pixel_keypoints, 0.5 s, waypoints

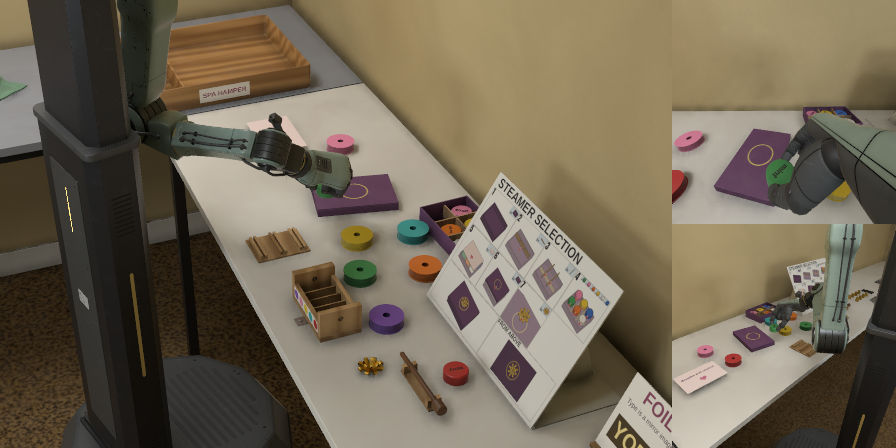R -20 -88 2468, -5 37 93, 100 -4 7, 24, tips 20 27 148, 19 86 150, 8 53 78, -14 50 70. Base. Camera 1390, 0 -83 -55

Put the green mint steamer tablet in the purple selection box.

R568417488566451490579454486t501506499i500494499m500500500r500500500 B500500500
